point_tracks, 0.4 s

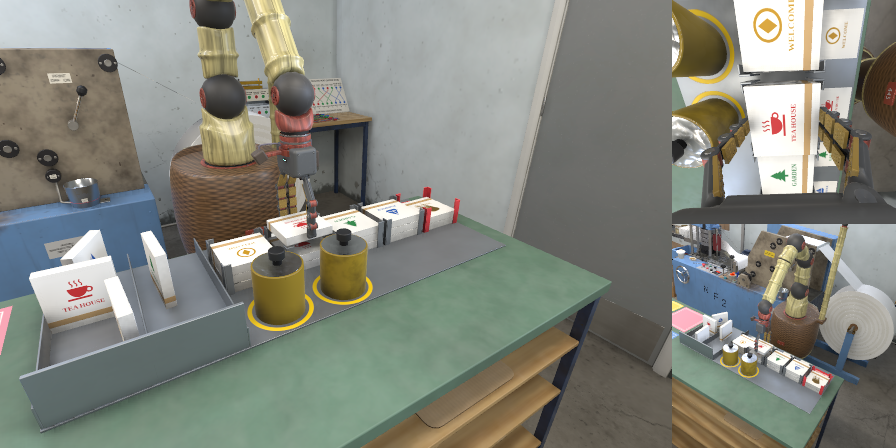R -83 -3 846, 0 90 44, -53 -37 76, 103. Base. Camera 456, 1 -90 -43
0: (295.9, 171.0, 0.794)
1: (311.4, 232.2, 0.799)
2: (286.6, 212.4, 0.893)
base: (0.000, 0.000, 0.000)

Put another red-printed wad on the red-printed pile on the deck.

0: (297.0, 183.4, 0.805)
1: (315.5, 246.5, 0.800)
2: (285.1, 220.6, 0.915)
